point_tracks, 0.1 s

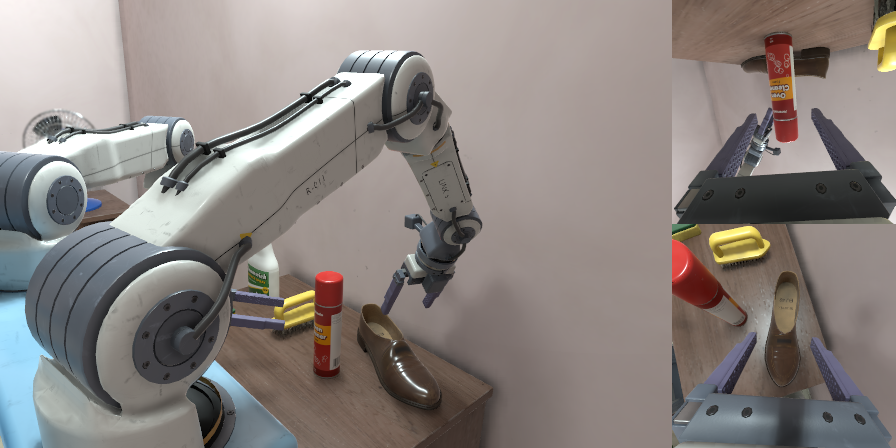R 138 155 911, -20 67 71, 94 -8 34, 80. L -114 175 930, 97 16 18, -12 -31 94, 80. Camera 1377, 3 -95 -31
0: (427.7, 265.7, 0.826)
1: (383.0, 307.1, 0.894)
2: (428.9, 300.1, 0.928)
10: (215.2, 304.1, 0.909)
11: (277.0, 300.1, 0.977)
12: (277.2, 325.0, 0.883)

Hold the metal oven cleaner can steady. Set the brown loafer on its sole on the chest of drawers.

0: (427.6, 265.7, 0.826)
1: (382.9, 307.1, 0.894)
2: (428.8, 300.0, 0.928)
10: (212.4, 303.8, 0.909)
11: (274.7, 299.8, 0.976)
12: (274.3, 324.7, 0.882)
